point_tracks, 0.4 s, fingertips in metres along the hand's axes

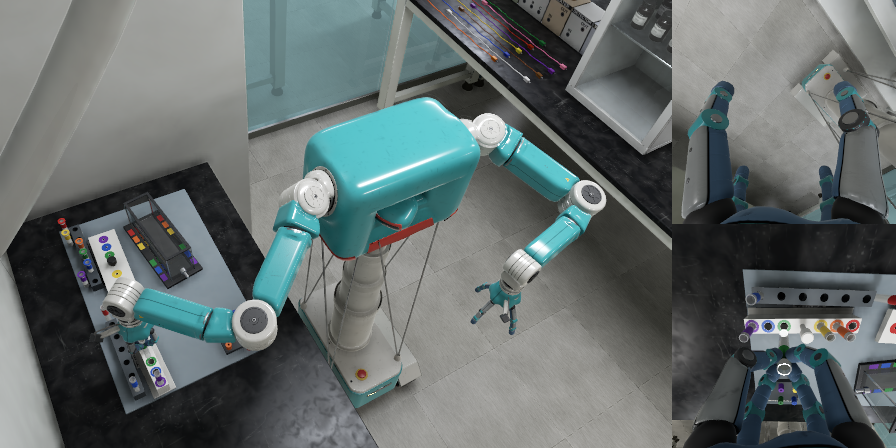R -475 288 1389, -8 61 79, 22 -76 61, 8, tips 0 -11 122, 12 0 122, 0 10 123, -10 0 122. L 437 237 1559, -9 61 79, -86 34 -37, 126, tips 0 73 123, 73 0 123, 0 -73 123, -73 0 123. Base. Camera 1483, 9 -61 -79
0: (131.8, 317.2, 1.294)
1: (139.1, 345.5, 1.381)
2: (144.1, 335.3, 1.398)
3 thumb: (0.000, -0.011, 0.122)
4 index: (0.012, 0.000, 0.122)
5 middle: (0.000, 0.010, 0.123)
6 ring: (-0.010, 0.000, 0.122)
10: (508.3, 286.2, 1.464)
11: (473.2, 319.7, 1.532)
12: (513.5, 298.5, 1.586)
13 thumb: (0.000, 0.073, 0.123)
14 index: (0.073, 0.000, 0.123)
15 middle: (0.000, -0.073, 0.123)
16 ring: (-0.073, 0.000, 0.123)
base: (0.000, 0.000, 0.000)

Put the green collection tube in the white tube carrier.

0: (133.5, 321.2, 1.311)
1: (141.4, 347.5, 1.399)
2: (144.9, 340.3, 1.412)
3 thumb: (0.000, 0.001, 0.115)
4 index: (-0.007, 0.000, 0.111)
5 middle: (0.000, -0.008, 0.111)
6 ring: (0.008, 0.000, 0.111)
10: (508.2, 286.1, 1.464)
11: (473.1, 319.6, 1.532)
12: (513.5, 298.4, 1.586)
